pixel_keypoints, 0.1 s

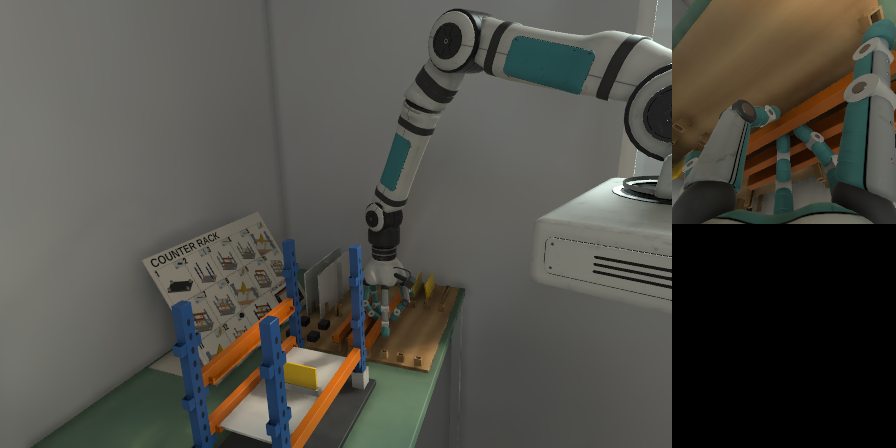R 122 223 1062, 4 96 26, -92 -7 40, 26, tips 0 -21 147, 109 -35 133, 13 16 146, -13 16 146, -113 -37 129. Base. Camera 1368, -5 -96 -26

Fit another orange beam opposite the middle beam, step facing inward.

R547566501554634502540631499t500506500i504499496m497498501r503497501l501500501 B500500500
